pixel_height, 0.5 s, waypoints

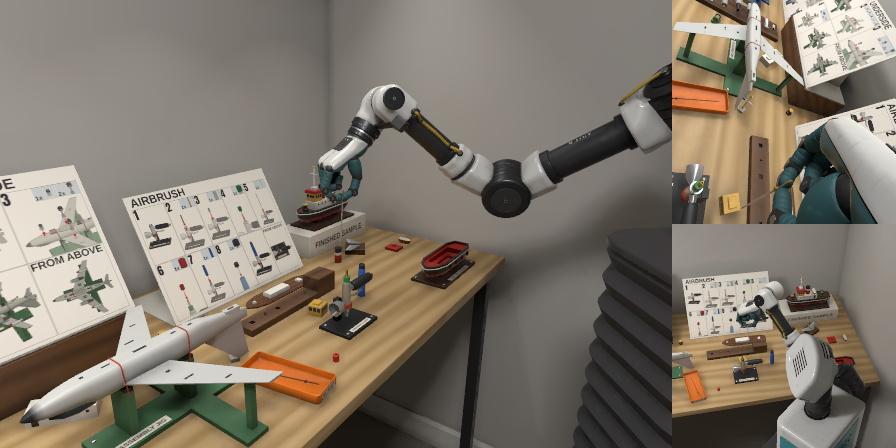R 8 274 992, 0 100 0, -88 0 -47, 0, tips 18 37 106, 19 51 107, 7 44 68, -10 41 61, -21 40 55. Base. Camera 538, 0 31 95, 100 0 0

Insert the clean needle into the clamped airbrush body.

R342213254500480499500t500502499i501497498m500500498r500501498l500500499
